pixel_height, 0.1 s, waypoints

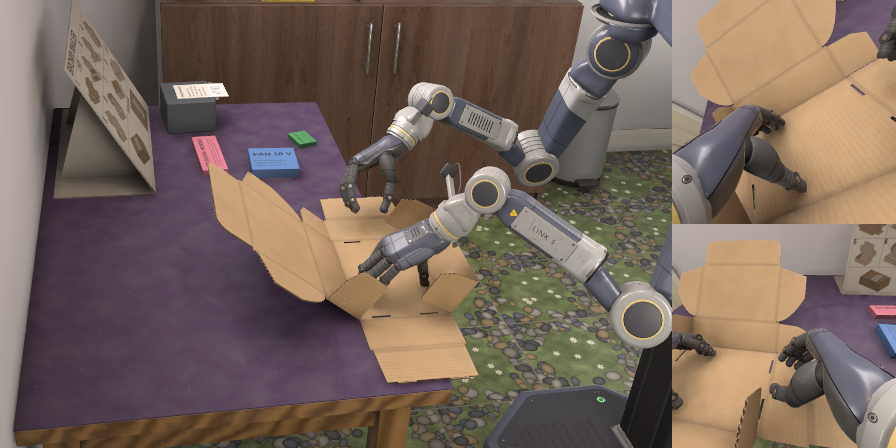R 117 815 1446, 3 79 -61, -100 0 -4, 36, tips 15 21 124, 21 72 126, 4 72 125, -13 73 122, -28 74 110. L 157 860 1266, -6 99 15, 98 3 20, 90, tips 16 7 125, 21 -99 126, 5 -98 124, -13 -100 122, -28 -100 105. Base. Camera 876, 3 51 86, 100 -7 0

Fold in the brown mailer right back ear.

R343194052504497500500t500500500i499500500m500500500l500500500 L395288001501500496498t499496501i500500500m499498501r500500500l500500500 B500500500
